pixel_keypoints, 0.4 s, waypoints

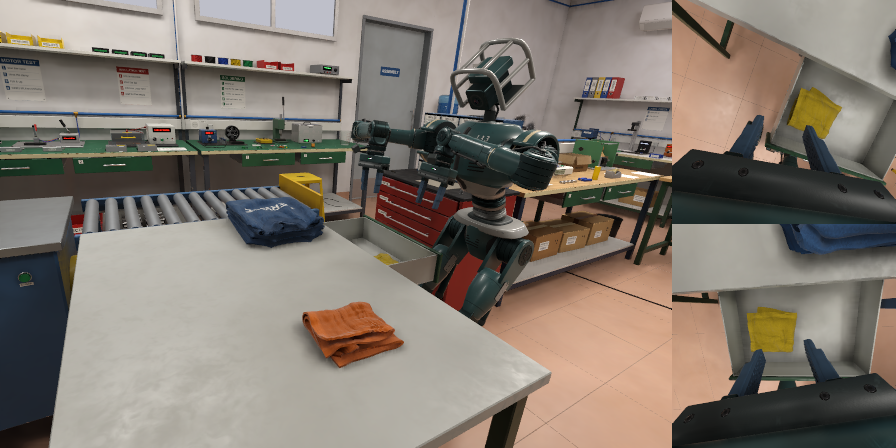R 124 -130 1340, -13 97 20, -65 -24 72, 55. L 294 -69 1184, -28 94 20, -63 -34 70, 55. Base. Camera 1274, 6 -94 -33

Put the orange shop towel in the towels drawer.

R538396500 L602413500 B500554500
